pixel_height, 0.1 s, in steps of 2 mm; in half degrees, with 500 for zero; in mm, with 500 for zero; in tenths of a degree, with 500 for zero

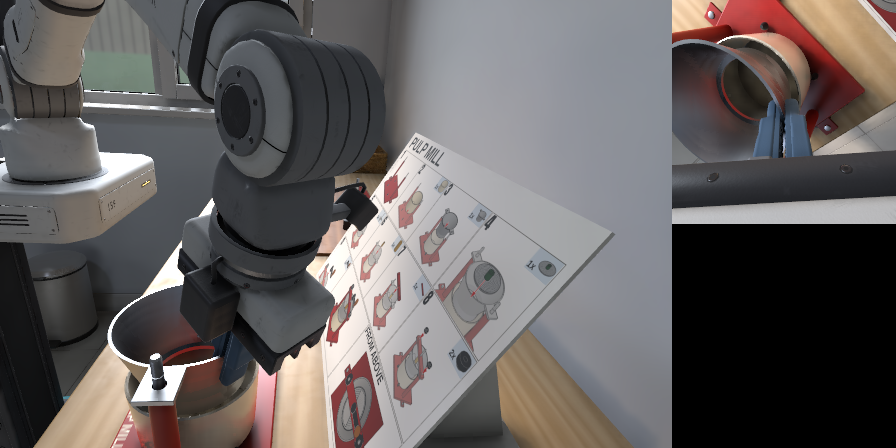R -76 228 258, -26 94 22, 72 34 -60, 2. Base. Camera 1202, 2 36 93, 100 -6 0

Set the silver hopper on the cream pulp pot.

R229362487500500500522 B500500500
